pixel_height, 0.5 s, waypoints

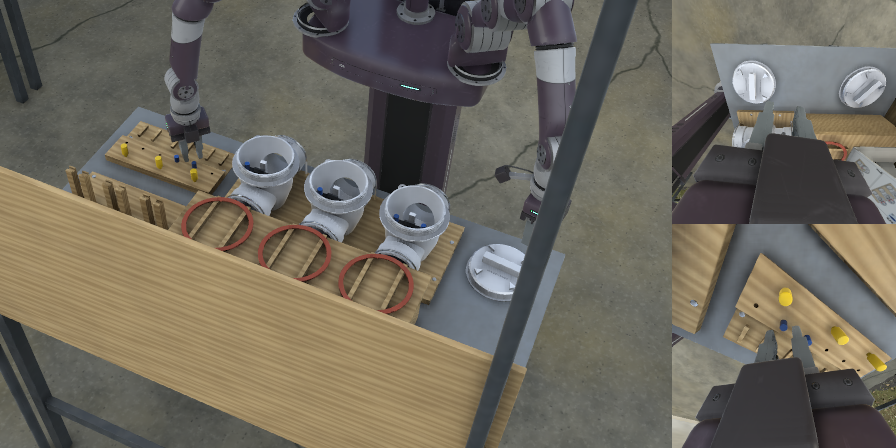R -311 1498 1517, 1 100 0, -93 1 -36, 24. L 425 1277 1088, 0 100 0, -55 0 -83, 30. Base. Camera 1559, 2 76 65, 100 -3 0

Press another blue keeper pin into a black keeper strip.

R192158043500500500500 L533233282 B500500500
